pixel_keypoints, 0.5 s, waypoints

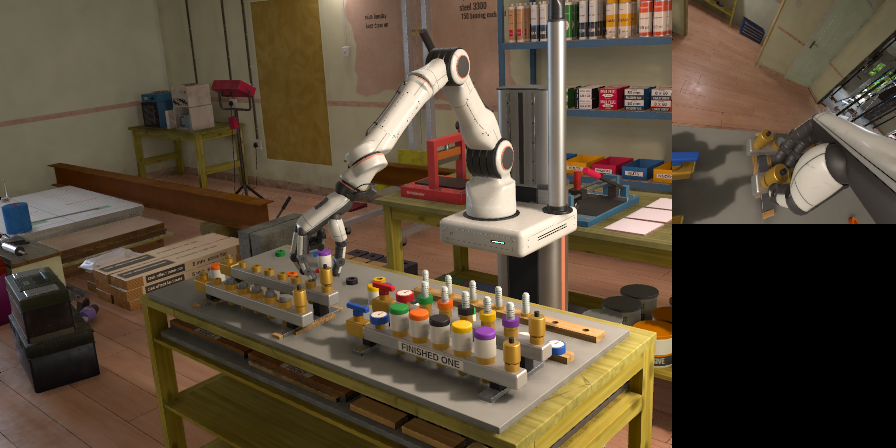R -32 115 1826, 9 96 27, -98 12 -12, 37, tips 21 36 177, 34 94 178, 9 94 178, -14 57 93, -31 56 83. Base. Camera 742, -8 -96 -27

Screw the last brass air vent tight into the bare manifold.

R474498489488567489469570490t502507498i500500500m500500500r500500500l500500500 B500500500
